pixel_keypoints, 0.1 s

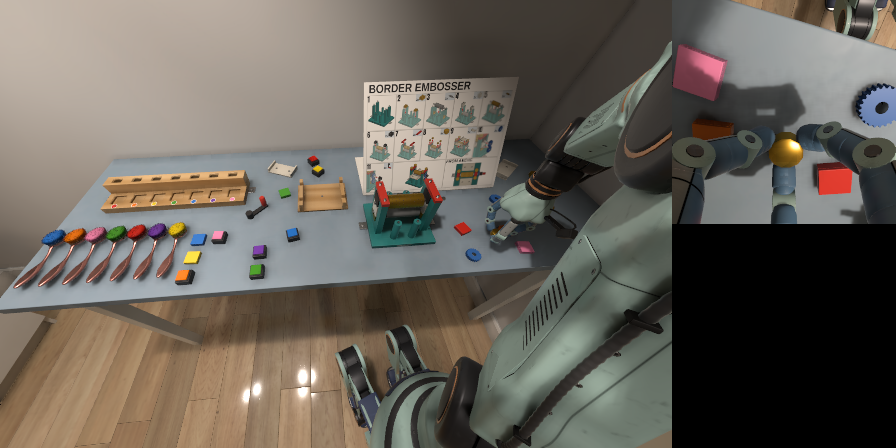R 415 21 573, 0 60 80, -98 -14 11, 20, tips 0 -16 147, 16 10 147, -16 9 147. Base. Camera 507, 0 -60 -80

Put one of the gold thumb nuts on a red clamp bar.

R699452462670505470660502468t500509496i488492494m511493494 B500500500
